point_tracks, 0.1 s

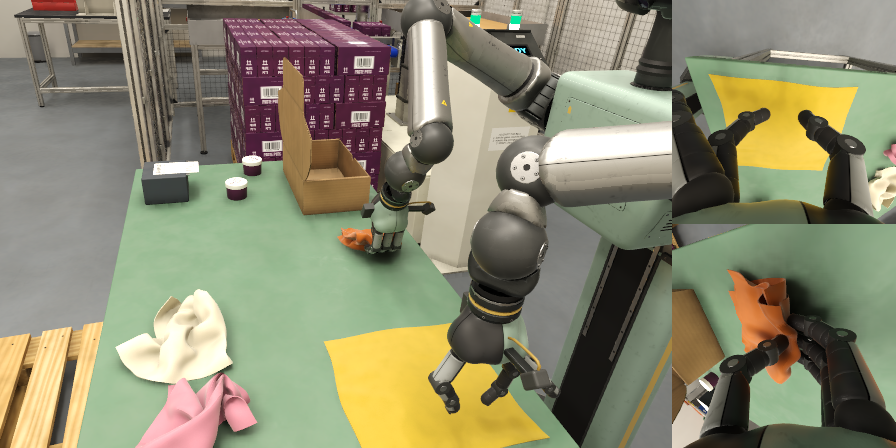R 91 35 1089, -16 56 81, 21 82 -53, 0, tips 0 -3 141, 23 13 147, 0 13 148, -23 13 146. L 175 224 632, -3 88 48, -96 10 -25, 32, tips 0 26 145, 23 -103 129, 0 -24 146, -23 -102 129. Base. Camera 587, 4 -88 -48
0: (389.2, 206.7, 0.992)
1: (374.8, 234.9, 1.094)
2: (377.1, 242.4, 1.084)
3: (0.000, -0.003, 0.141)
4: (0.023, 0.013, 0.147)
5: (0.000, 0.013, 0.148)
6: (-0.023, 0.013, 0.146)
10: (487.8, 324.8, 0.574)
11: (452.4, 400.7, 0.625)
12: (488.5, 393.2, 0.638)
13: (0.000, 0.026, 0.145)
14: (0.023, -0.103, 0.129)
15: (0.000, -0.024, 0.146)
16: (-0.023, -0.102, 0.129)
base: (0.000, 0.000, 0.000)

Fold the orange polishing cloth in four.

0: (390.3, 210.1, 0.989)
1: (375.4, 237.7, 1.092)
2: (377.7, 245.3, 1.082)
3: (0.000, 0.013, 0.130)
5: (0.000, -0.008, 0.139)
10: (487.8, 324.9, 0.574)
11: (452.5, 400.8, 0.625)
12: (488.4, 393.4, 0.638)
14: (0.023, -0.102, 0.129)
